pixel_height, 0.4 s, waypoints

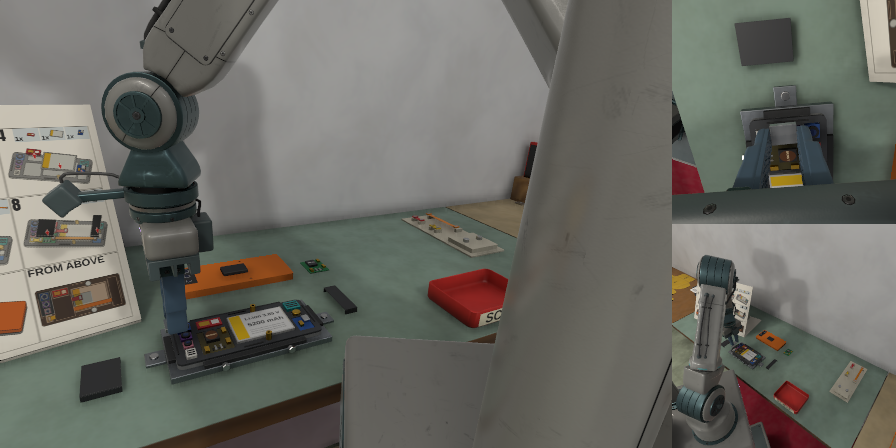R -169 267 411, 1 100 0, -46 0 89, 22. Base. Camera 325, 2 34 94, 100 -5 0

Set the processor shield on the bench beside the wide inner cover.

R068346047500500500495 B500500500
